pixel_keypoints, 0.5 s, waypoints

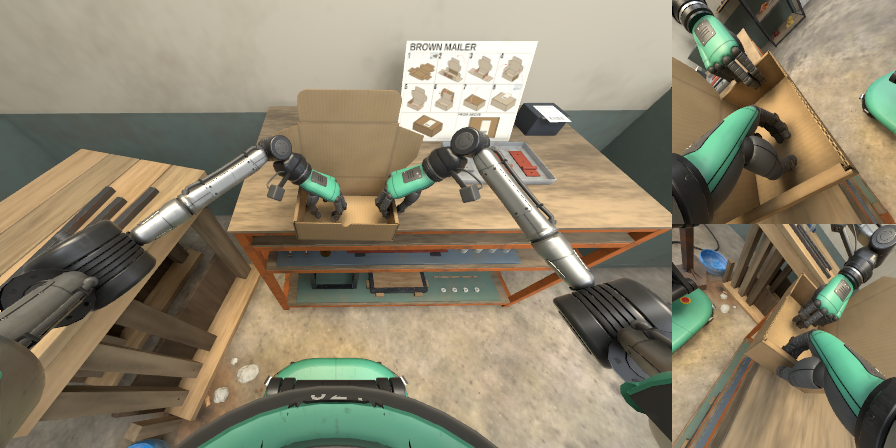R 156 -31 579, 5 54 84, -100 1 5, 6, tips 16 48 124, 24 70 125, 6 70 124, -11 43 55, -22 42 51. L -27 -25 613, -1 59 81, -100 -5 2, 27, tips 16 -26 124, 23 -68 125, 6 -68 125, -10 -41 64, -22 -39 59. Base. Head 0 46. Camera 496, 0 -59 -81

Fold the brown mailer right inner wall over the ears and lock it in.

R566441540561488531554489530t500509497i500499500m500499499r500500500l500500500 L487444526479490521498492521t499501500i500499501m500499500r500500499l500499500 B500500500 E501500
